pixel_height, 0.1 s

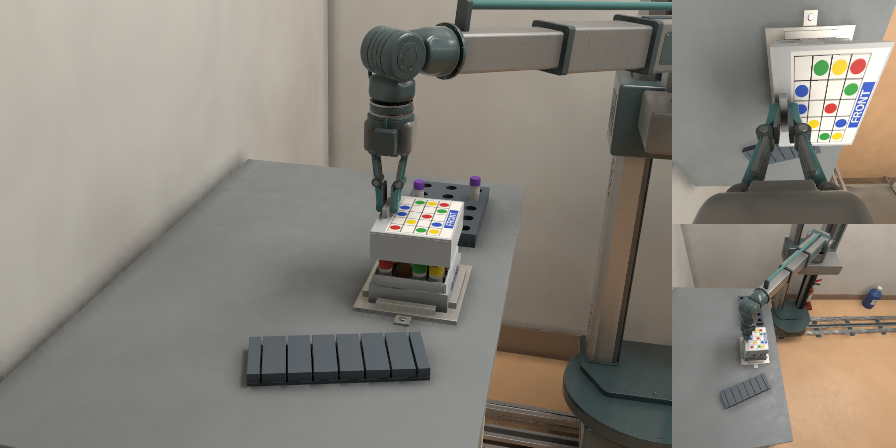R 79 487 1155, 0 100 0, 97 0 -26, 8. Base. Camera 635, 0 41 91, 100 0 0

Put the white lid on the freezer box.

R387208134500500500492 B500500500
